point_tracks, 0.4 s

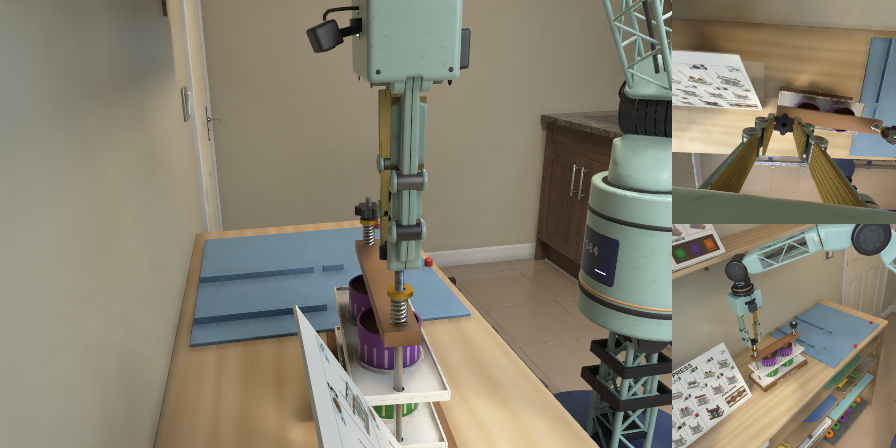R 66 15 576, 3 94 33, -8 -32 94, 37. Camera 486, -3 -95 -32
0: (399.7, 121.5, 0.537)
1: (404.1, 246.9, 0.549)
2: (393.7, 228.1, 0.602)

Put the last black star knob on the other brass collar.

0: (399.8, 127.8, 0.539)
1: (403.6, 251.7, 0.554)
2: (394.3, 234.3, 0.602)
